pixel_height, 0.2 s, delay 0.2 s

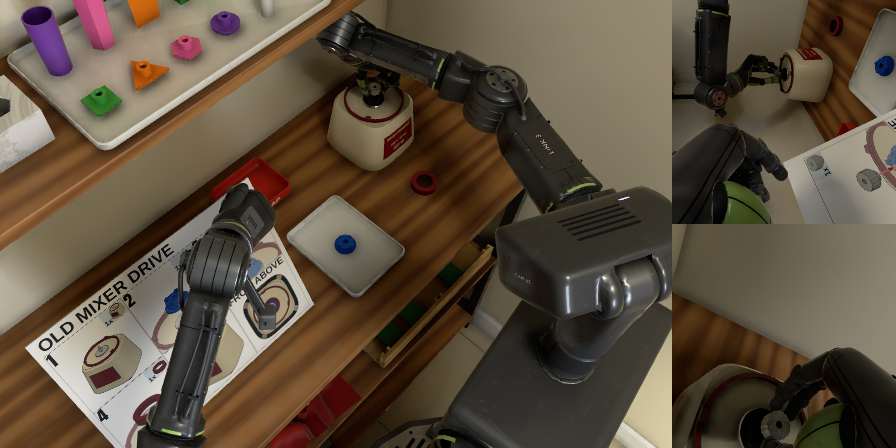R 94 977 980, -1 100 -1, 85 2 52, 21, tips 15 30 124, 24 65 125, 6 66 125, -10 40 66, -22 39 60. L -146 839 551, -50 73 48, -69 0 -72, 31, tips 15 -15 124, 15 -78 125, 6 -44 74, -10 -40 66, -21 -39 60. Base. Camera 1144, 1 84 55, 100 -1 0

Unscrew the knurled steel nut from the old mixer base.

R374085167500473500484t500507498i499495499m500497499r500501498l501500498 L231223304500500500501t500499500i500500500m500500500r500500500l500500500
